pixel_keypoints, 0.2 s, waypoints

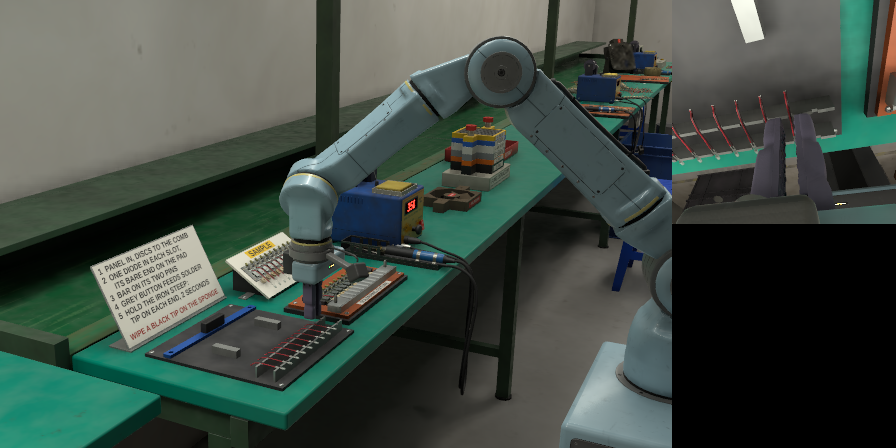R -39 136 1333, -1 96 29, 45 -25 86, 8. Base. Camera 546, 1 -96 -28

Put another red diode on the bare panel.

R474520501468633500479623503 B500500500
